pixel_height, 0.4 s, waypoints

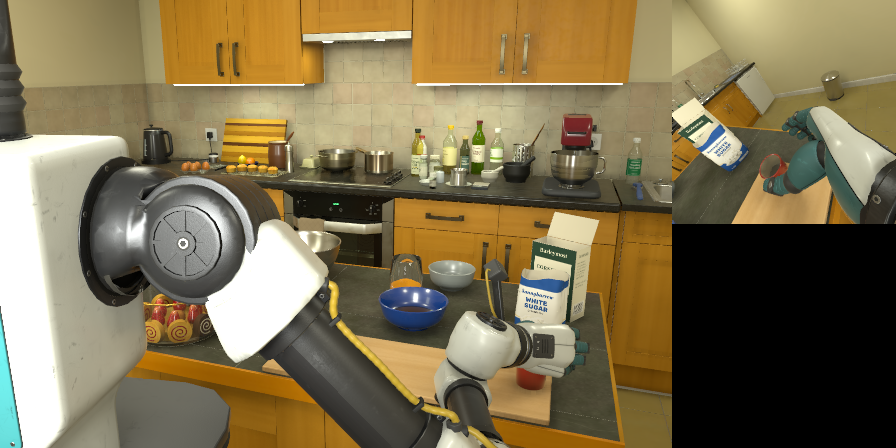R 329 424 871, 18 43 89, 98 0 -20, 78, tips 15 0 124, 21 93 126, 4 94 126, -12 94 121, -27 92 108. Base. Camera 557, 0 25 97, 100 1 0

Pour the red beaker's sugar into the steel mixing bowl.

R535352087500501500500t500500500i500500500m500500500r500500500l499502499 B500500500
